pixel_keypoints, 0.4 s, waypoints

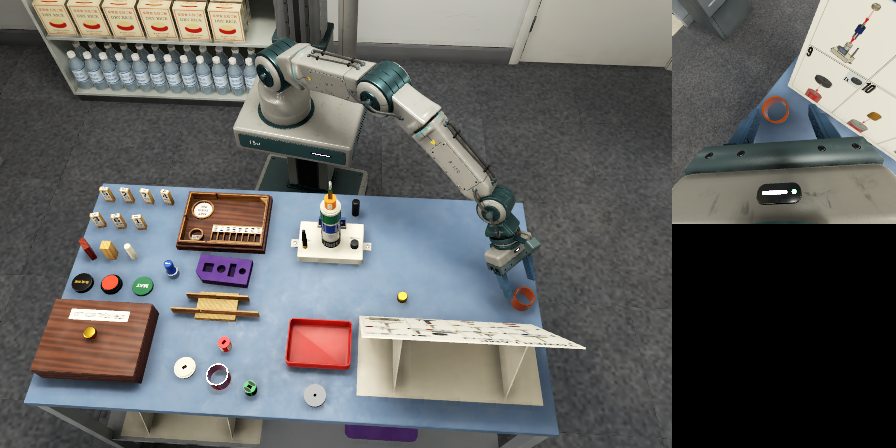R 435 143 1265, 38 83 41, -79 52 -33, 70. Base. Camera 1234, 0 -54 -84

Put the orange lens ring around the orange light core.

R679536512703581511678612512 B500500500
